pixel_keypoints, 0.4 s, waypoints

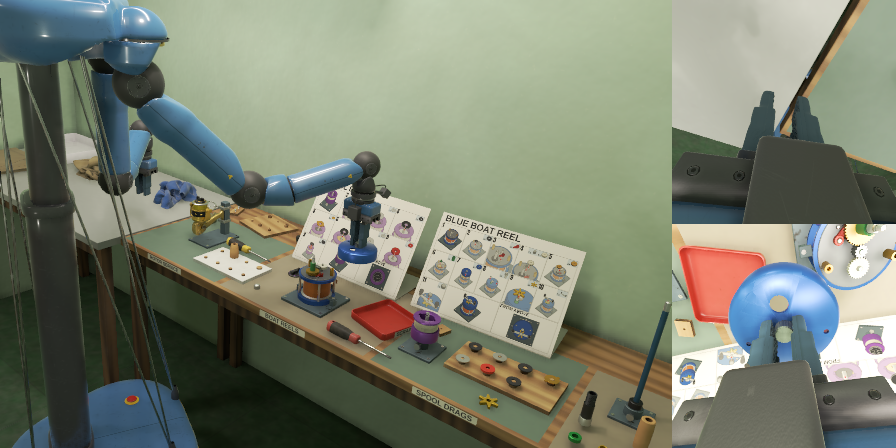R 63 50 1663, -8 93 36, -79 -28 54, 18. L -699 -120 2152, -9 93 36, 92 22 -34, 21. Base. Camera 862, 8 -93 -36

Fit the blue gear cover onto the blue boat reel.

R524461510523522512517519507 L307402500313451500304448500 B501493491
